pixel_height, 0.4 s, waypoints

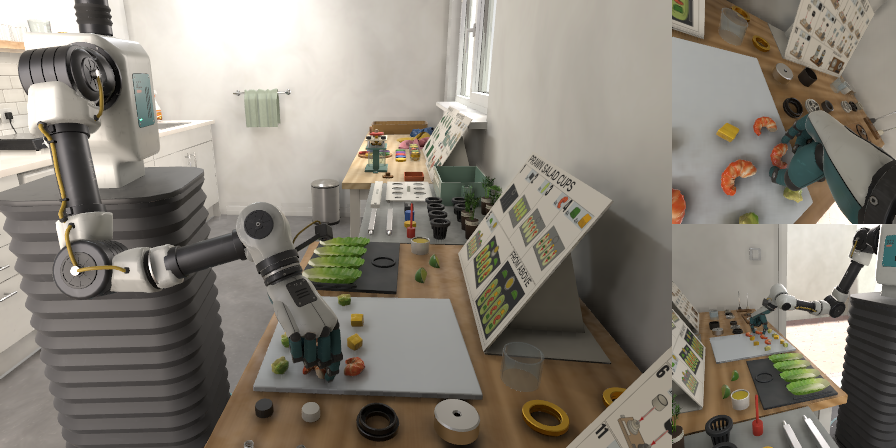R -37 409 552, 0 100 0, 63 0 -78, 25, tips 15 19 124, 15 75 125, 6 44 75, -10 40 66, -22 39 60. Base. Camera 434, -1 32 95, 100 2 0

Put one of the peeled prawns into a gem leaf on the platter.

R317364023500500500483t500505499i500493500m500500500r500501500l500500500
